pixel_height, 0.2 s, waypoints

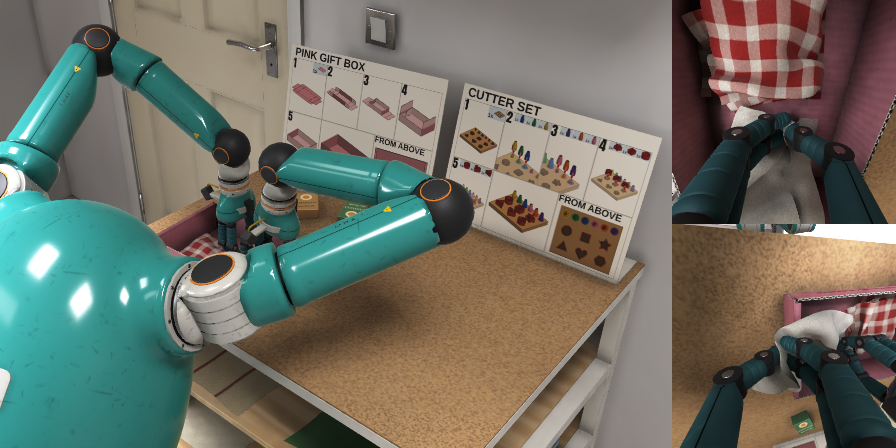R -110 799 1148, -9 97 21, -79 -20 58, 0, tips 0 -8 146, 12 4 147, -12 3 148. L -189 857 1271, 1 100 3, 58 -3 81, 0, tips 0 7 146, 12 0 146, -12 -4 147. Base. Camera 897, 0 53 85, 100 0 0

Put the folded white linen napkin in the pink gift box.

R274262099t500520490i500484492m500484491 L242250039506500496500t500485492i500510495m500513494 B500500500
